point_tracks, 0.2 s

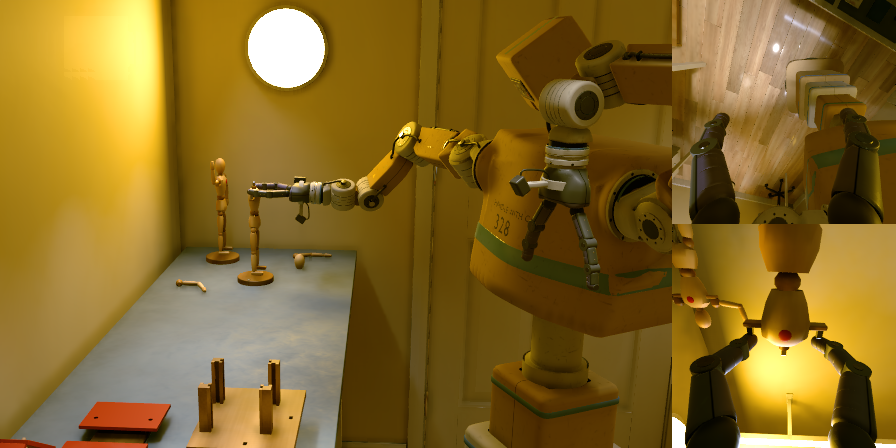R -214 -93 2053, -100 -7 6, -8 24 -97, 64, tips 0 -40 146, 0 40 147. L 325 61 1119, 0 97 24, -38 -22 90, 126, tips 0 75 146, 0 -74 147. Base. Camera 660, 1 -97 -24
0: (299.5, 191.1, 2.046)
1: (257.8, 185.2, 2.094)
2: (252.3, 191.3, 2.013)
3: (0.000, -0.040, 0.146)
4: (0.000, 0.040, 0.147)
10: (563.6, 183.9, 1.090)
11: (527.3, 251.7, 1.185)
12: (591.3, 279.0, 1.053)
13: (0.000, 0.075, 0.146)
14: (0.000, -0.074, 0.147)
base: (0.000, 0.000, 0.000)

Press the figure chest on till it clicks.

0: (299.2, 187.6, 2.045)
1: (257.5, 182.1, 2.092)
2: (252.0, 187.9, 2.012)
3: (0.000, -0.041, 0.146)
10: (562.4, 183.2, 1.092)
11: (526.3, 251.1, 1.186)
12: (590.1, 278.2, 1.055)
